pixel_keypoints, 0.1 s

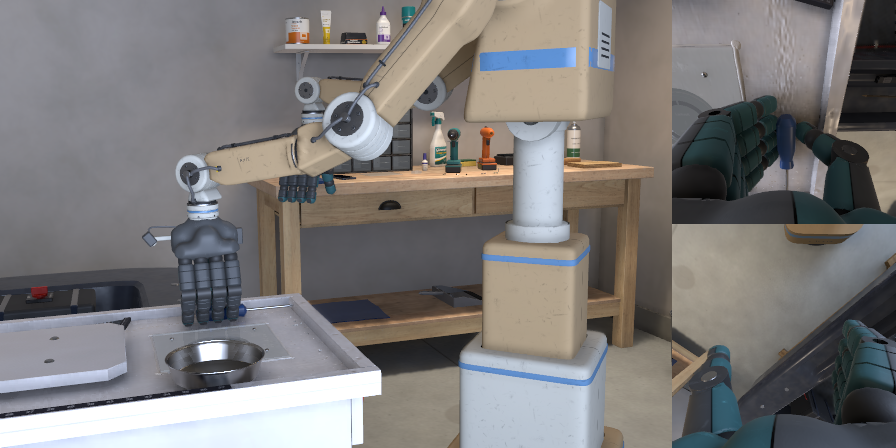R -59 -93 2015, 2 99 16, -47 15 -87, 156, tips 0 -96 181, 43 93 184, 14 93 184, -14 93 184, -43 93 184. L -249 163 1448, 3 99 16, -30 -15 94, 24, tips 0 29 180, 43 -20 183, 14 -20 183, -14 -20 183, -43 -20 183. Camera 415, -2 -99 -16

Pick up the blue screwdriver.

R476381500493442500461453500 L369533500371620495373625505t500481494i500509497m500509497r500509497l500509497
